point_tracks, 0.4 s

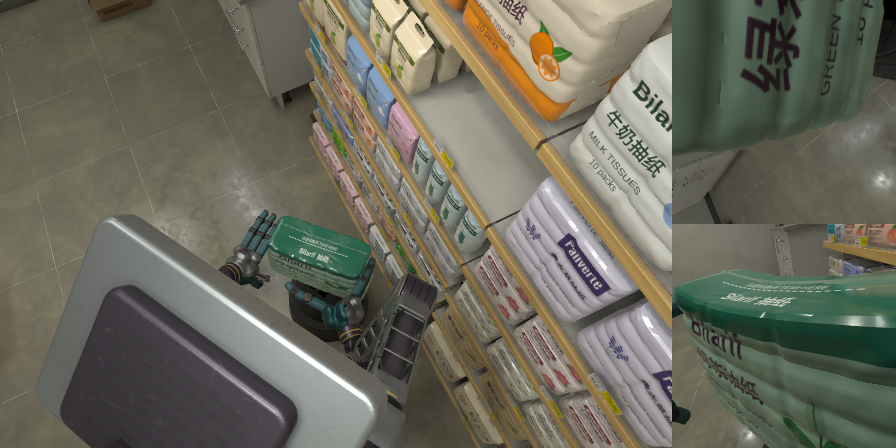R -32 184 1797, -33 -80 51, 94 -23 25, 202, tips 0 -151 211, 37 168 202, 0 170 201, -37 170 201. L -279 113 1955, 41 -28 87, -24 88 40, 202, tips 0 151 211, 37 -161 209, 0 -164 206, -37 -164 206. Camera 2512, -4 -40 -92
0: (337.1, 300.0, 1.737)
1: (298.2, 279.6, 1.770)
2: (354.0, 264.5, 1.825)
3: (0.000, -0.151, 0.211)
4: (0.037, 0.168, 0.202)
5: (0.000, 0.170, 0.201)
6: (-0.037, 0.170, 0.201)
10: (250.1, 260.9, 1.851)
11: (261.9, 273.5, 1.999)
12: (271.8, 226.7, 1.910)
13: (0.000, 0.151, 0.211)
14: (0.037, -0.161, 0.209)
15: (0.000, -0.164, 0.206)
16: (-0.037, -0.164, 0.206)

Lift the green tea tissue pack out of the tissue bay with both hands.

0: (335.7, 297.7, 1.737)
1: (295.8, 279.6, 1.771)
2: (351.0, 261.0, 1.823)
3: (0.000, -0.152, 0.211)
4: (0.037, 0.164, 0.206)
5: (0.000, 0.164, 0.206)
6: (-0.037, 0.164, 0.205)
10: (254.0, 262.5, 1.848)
11: (262.6, 273.4, 2.000)
12: (277.4, 229.1, 1.905)
14: (0.037, -0.163, 0.206)
